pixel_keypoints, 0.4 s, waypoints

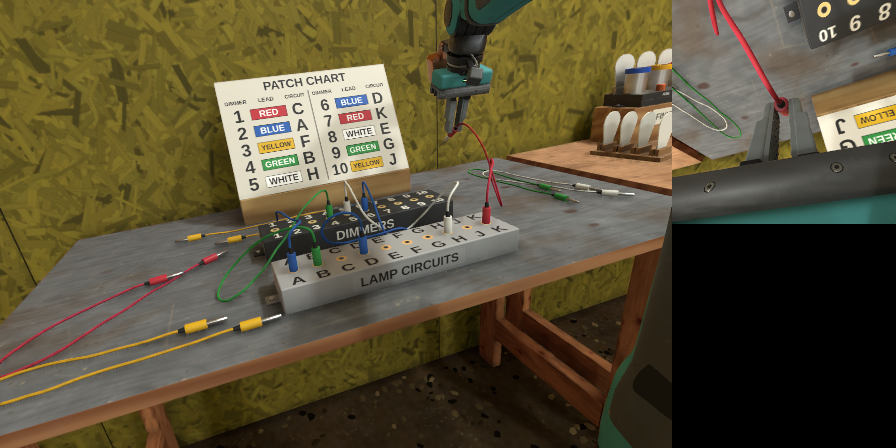R 261 -218 814, 5 78 63, -98 16 -12, 12. Camera 312, -11 -92 -36

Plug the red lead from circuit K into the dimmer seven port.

R607256436611352393602354400
